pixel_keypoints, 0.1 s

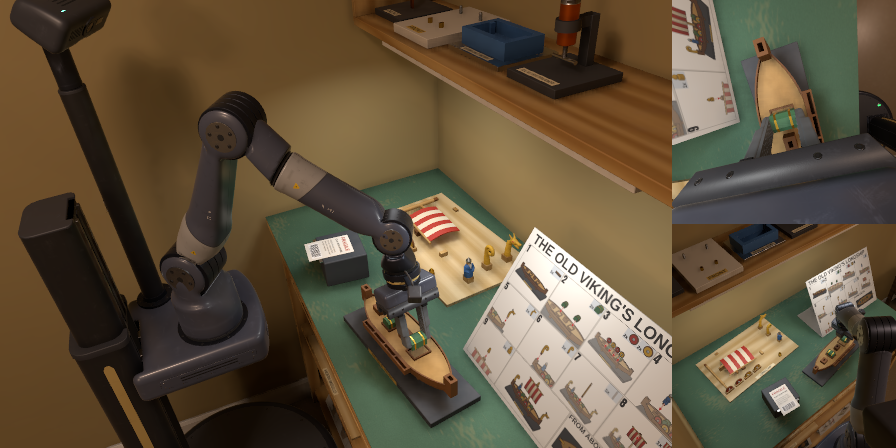R 154 217 1056, 23 91 34, -88 35 -32, 33. Base. Camera 891, -12 -82 -56

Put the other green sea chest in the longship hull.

R567590506589662504570677506 B500500500
